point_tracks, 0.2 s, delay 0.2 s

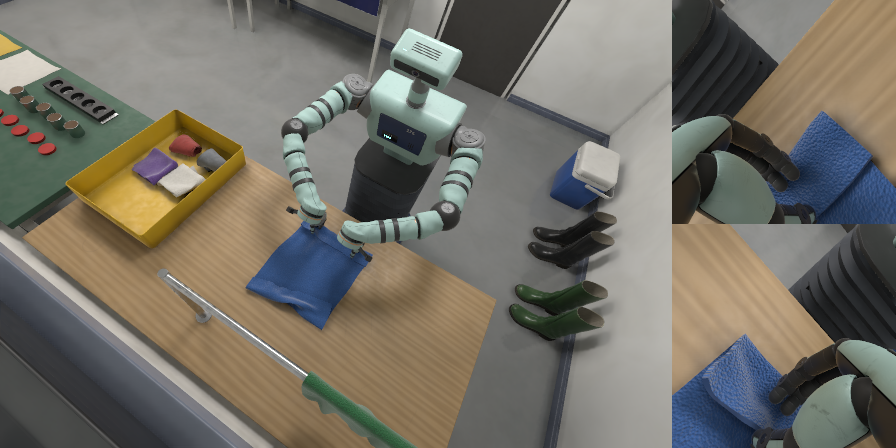R -76 17 1154, -22 67 71, 50 -55 68, 22, tips 13 22 105, 18 57 105, 4 57 105. L 68 104 1118, -23 67 71, -50 55 -67, 21, tips 12 -22 105, 18 -56 105, 4 -57 105. Base. Camera 1832, 10 -52 -85
0: (320.7, 204.5, 1.069)
1: (311.5, 230.7, 1.140)
2: (317.6, 224.4, 1.168)
3: (0.013, 0.022, 0.105)
4: (0.018, 0.057, 0.105)
5: (0.004, 0.057, 0.105)
10: (363.5, 230.1, 1.032)
11: (351.1, 255.3, 1.104)
12: (356.4, 248.3, 1.131)
13: (0.012, -0.022, 0.105)
14: (0.018, -0.056, 0.105)
15: (0.004, -0.057, 0.105)
base: (0.000, 0.000, 0.000)

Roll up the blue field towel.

0: (319.3, 205.2, 1.069)
1: (308.3, 232.8, 1.130)
2: (315.1, 226.2, 1.165)
3: (0.013, 0.019, 0.105)
4: (0.018, 0.059, 0.105)
5: (0.004, 0.060, 0.105)
10: (363.5, 231.4, 1.032)
11: (349.6, 258.4, 1.093)
12: (355.4, 251.0, 1.127)
13: (0.012, -0.019, 0.105)
14: (0.018, -0.060, 0.105)
15: (0.004, -0.059, 0.105)
